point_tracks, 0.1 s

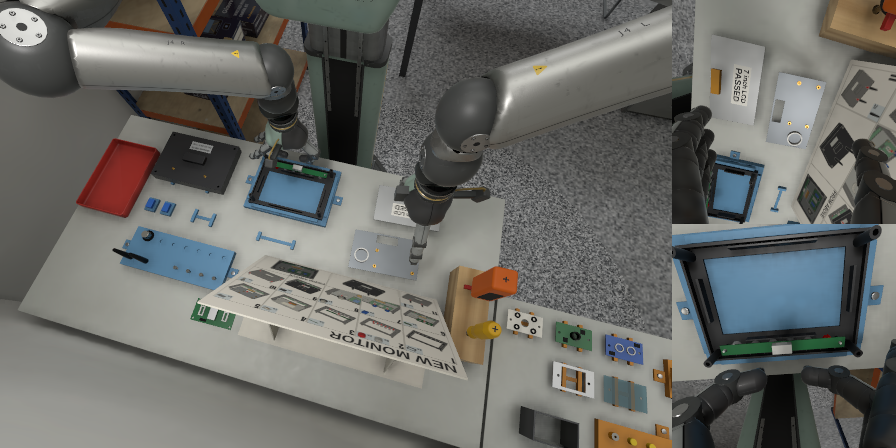R -104 -162 816, 2 33 94, -96 -24 11, 28, tips 0 -24 129, 23 99 133, 0 22 130, -23 102 130. L 153 -7 643, 3 34 94, -7 94 -34, 126, tips 0 76 145, 23 -74 147, 0 -74 147, -23 -74 147. Base. Camera 789, -2 -35 -94
0: (285.0, 128.1, 0.703)
1: (302.3, 159.4, 0.814)
2: (283.9, 155.2, 0.819)
3: (0.000, -0.024, 0.129)
4: (0.023, 0.099, 0.133)
5: (0.000, 0.022, 0.130)
6: (-0.023, 0.102, 0.130)
10: (428.1, 193.1, 0.530)
11: (413.7, 255.9, 0.618)
12: (413.3, 185.4, 0.667)
13: (0.000, 0.076, 0.145)
14: (0.023, -0.074, 0.147)
15: (0.000, -0.074, 0.147)
16: (-0.023, -0.074, 0.147)
base: (0.000, 0.000, 0.000)

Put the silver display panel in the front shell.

0: (284.2, 128.1, 0.703)
1: (301.7, 159.5, 0.814)
2: (283.1, 155.2, 0.819)
4: (0.023, 0.102, 0.129)
5: (0.000, 0.021, 0.130)
10: (426.7, 192.9, 0.529)
11: (412.6, 255.8, 0.618)
12: (412.3, 185.3, 0.667)
base: (-0.003, 0.008, 0.000)
